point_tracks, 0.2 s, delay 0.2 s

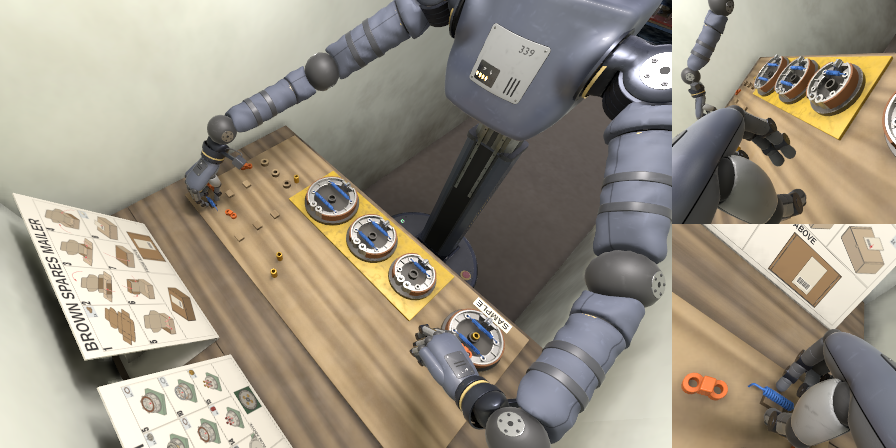R -367 -69 951, -3 55 83, -75 54 -39, 10, tips 15 29 125, 15 64 126, 6 43 75, -10 40 66, -21 39 60. L 180 254 627, -20 39 90, 24 91 -34, 31, tips 15 -24 124, 24 -70 125, 7 -70 126, -10 -40 66, -22 -39 60. Base. Camera 800, 3 -55 -83
0: (196.6, 171.5, 0.851)
1: (214.4, 196.9, 0.956)
2: (205.3, 202.1, 0.945)
3: (0.015, 0.029, 0.125)
4: (0.015, 0.064, 0.126)
5: (0.006, 0.043, 0.075)
6: (-0.010, 0.040, 0.066)
7: (-0.021, 0.039, 0.060)
10: (462.7, 352.1, 0.519)
11: (432.6, 368.1, 0.618)
12: (423.7, 340.3, 0.636)
13: (0.015, -0.024, 0.124)
14: (0.024, -0.070, 0.125)
15: (0.007, -0.070, 0.126)
16: (-0.010, -0.040, 0.066)
17: (-0.022, -0.039, 0.060)
base: (0.000, 0.000, 0.000)

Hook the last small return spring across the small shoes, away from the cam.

0: (196.5, 171.5, 0.851)
1: (212.9, 197.7, 0.954)
2: (206.8, 201.2, 0.947)
3: (0.015, 0.038, 0.125)
4: (0.016, 0.056, 0.126)
5: (0.006, 0.043, 0.074)
6: (-0.010, 0.041, 0.066)
10: (462.8, 352.3, 0.519)
11: (432.7, 368.2, 0.618)
12: (423.8, 340.5, 0.636)
13: (0.016, -0.023, 0.124)
14: (0.024, -0.069, 0.125)
16: (-0.010, -0.040, 0.065)
17: (-0.021, -0.039, 0.060)
